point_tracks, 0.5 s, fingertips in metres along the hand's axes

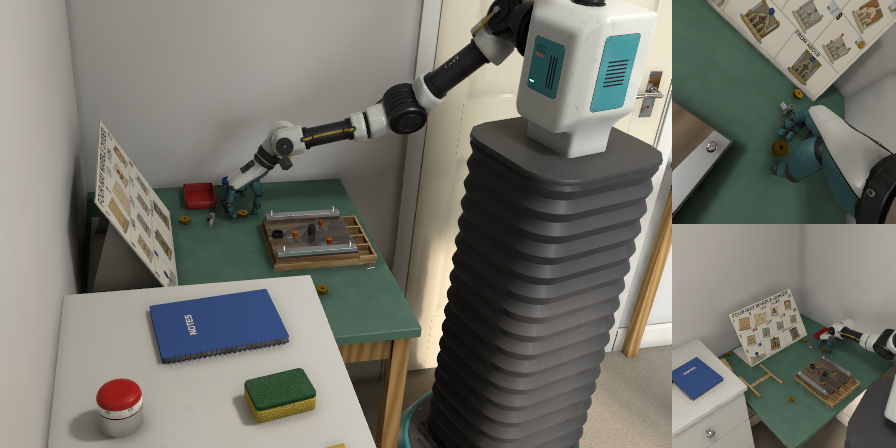R -240 -33 1997, -6 87 49, -95 10 -30, 40, tips 14 19 125, 24 74 125, 6 74 126, -10 40 66, -21 39 59. Base. Camera 978, 6 -87 -49
0: (242.5, 168.5, 1.937)
1: (253.6, 209.2, 2.005)
2: (230.9, 211.4, 1.988)
3 thumb: (0.014, 0.019, 0.125)
4 index: (0.024, 0.074, 0.125)
5 middle: (0.006, 0.074, 0.126)
6 ring: (-0.010, 0.040, 0.066)
7 little: (-0.021, 0.039, 0.059)
base: (0.000, 0.000, 0.000)

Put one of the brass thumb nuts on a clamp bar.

0: (242.5, 168.5, 1.937)
1: (250.4, 209.5, 2.003)
2: (234.2, 211.1, 1.990)
3 thumb: (0.015, 0.029, 0.125)
4 index: (0.024, 0.065, 0.125)
5 middle: (0.006, 0.064, 0.126)
base: (0.000, 0.000, -0.001)
